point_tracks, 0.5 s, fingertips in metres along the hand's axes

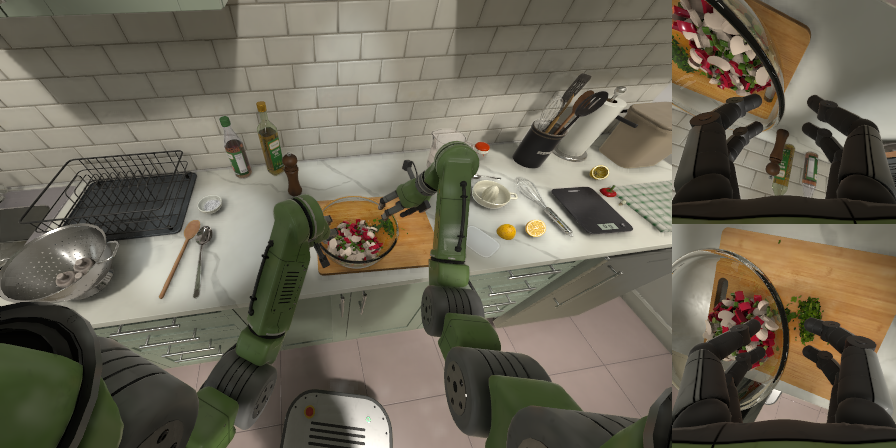R 170 -41 756, -33 36 87, 90 -18 41, 48, tips 18 -33 146, 18 31 146, -18 31 146, -18 -32 146. L -58 37 692, 3 17 98, -90 44 -5, 50, tips 18 33 146, 18 -33 146, -18 -34 146, -18 31 146. Camera 1617, 0 -62 -78
0: (416.5, 190.6, 0.651)
1: (382.7, 211.2, 0.742)
2: (400.9, 207.7, 0.770)
3 thumb: (0.018, -0.033, 0.146)
4 index: (0.018, 0.031, 0.146)
5 middle: (-0.018, 0.031, 0.146)
6 ring: (-0.018, -0.032, 0.146)
10: (307.8, 229.9, 0.574)
11: (302.2, 242.1, 0.691)
12: (325.1, 230.8, 0.694)
13 thumb: (0.018, 0.033, 0.146)
14 index: (0.018, -0.033, 0.146)
15 middle: (-0.018, -0.034, 0.146)
16 ring: (-0.018, 0.031, 0.146)

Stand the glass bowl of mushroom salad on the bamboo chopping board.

0: (429.8, 179.7, 0.588)
1: (388.3, 204.2, 0.675)
2: (413.1, 199.7, 0.710)
3 thumb: (0.018, -0.041, 0.146)
4 index: (0.018, 0.041, 0.146)
5 middle: (-0.018, 0.041, 0.146)
6 ring: (-0.018, -0.041, 0.146)
10: (293.7, 233.9, 0.502)
11: (288.9, 243.6, 0.622)
12: (319.7, 227.7, 0.621)
13 thumb: (0.018, 0.041, 0.146)
14 index: (0.018, -0.041, 0.146)
15 middle: (-0.018, -0.040, 0.146)
16 ring: (-0.018, 0.040, 0.146)
